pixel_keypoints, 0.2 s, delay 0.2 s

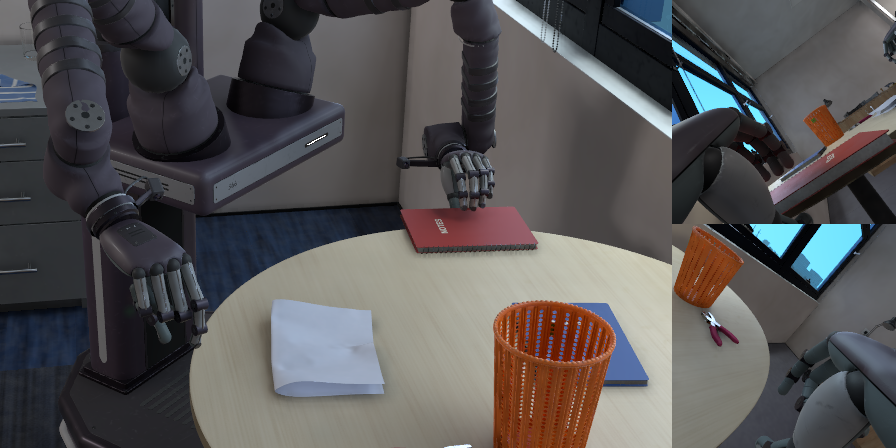R -190 134 1358, 21 96 20, 68 0 -73, 29, tips 15 10 140, 15 73 140, 6 35 80, -9 32 70, -22 32 63. L 224 -20 1980, 9 86 -50, -11 50 86, 49, tips 15 -10 140, 21 -73 141, 4 -73 141, -13 -73 136, -28 -77 121. Camera 1589, 4 -90 -43

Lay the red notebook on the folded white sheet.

R320522500333661499354665501t500500500i500500500m500500500r500500500l500500500 L615406503622500497628473503t500496500i500507500m500507500r500506500l500507500
